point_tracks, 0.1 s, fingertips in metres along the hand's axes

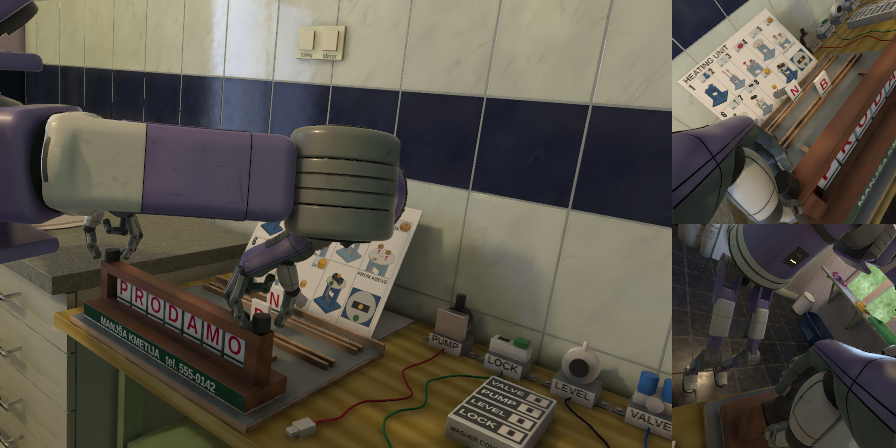R -108 137 762, -12 95 30, -99 -9 -12, 35, tips 15 21 124, 24 72 125, 6 71 125, -10 40 66. L -428 53 994, -11 97 20, -86 0 -50, 34, tips 15 -22 124, 24 -72 125, 6 -71 125, -10 -40 66. Base. Camera 446, 11 -97 -21
0: (267.6, 239.8, 0.727)
1: (279.8, 317.9, 0.766)
2: (242.0, 315.6, 0.759)
3 thumb: (0.015, 0.021, 0.124)
4 index: (0.024, 0.072, 0.125)
5 middle: (0.006, 0.071, 0.125)
6 ring: (-0.010, 0.040, 0.066)
10: (112.2, 188.8, 0.970)
11: (94.9, 251.3, 0.980)
12: (125.6, 250.4, 1.008)
13 thumb: (0.015, -0.022, 0.124)
14 index: (0.024, -0.072, 0.125)
15 middle: (0.006, -0.071, 0.125)
16 ring: (-0.010, -0.040, 0.066)
base: (0.000, 0.000, 0.000)

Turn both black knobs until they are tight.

0: (269.6, 239.3, 0.731)
1: (278.2, 315.1, 0.776)
2: (242.8, 318.8, 0.749)
3 thumb: (0.015, 0.022, 0.124)
5 middle: (0.006, 0.070, 0.125)
10: (112.9, 188.9, 0.970)
11: (97.9, 253.0, 0.973)
12: (124.4, 248.8, 1.017)
14 index: (0.024, -0.071, 0.125)
